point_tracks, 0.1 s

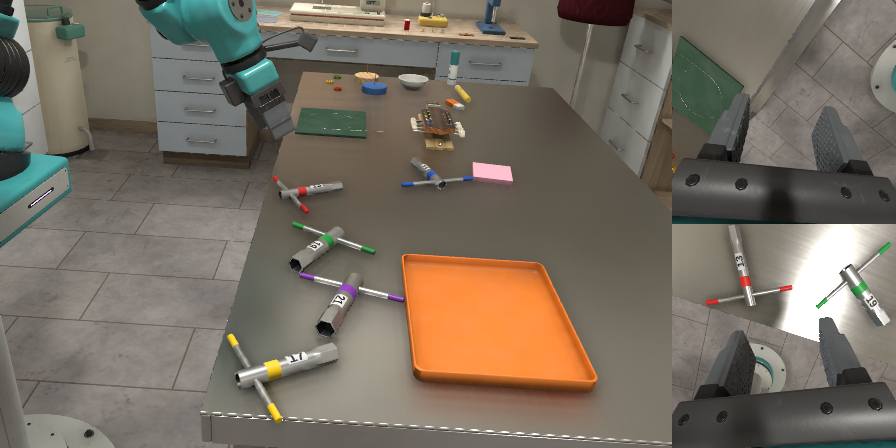R -99 -159 1002, 35 78 52, 44 35 -83, 60. L -179 -314 1263, 31 87 37, -89 41 -22, 59. Camera 497, 6 -88 -47
0: (239.8, 51.9, 0.940)
1: (263.4, 116.6, 1.036)
2: (282.0, 127.7, 0.969)
10: (222.0, 3.8, 1.218)
11: (226.1, 71.6, 1.254)
12: (262.9, 57.6, 1.272)

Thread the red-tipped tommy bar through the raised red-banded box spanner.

0: (239.0, 51.2, 0.939)
1: (262.9, 116.1, 1.034)
2: (281.5, 127.1, 0.968)
10: (222.1, 3.8, 1.218)
11: (226.1, 71.7, 1.254)
12: (262.9, 57.6, 1.272)
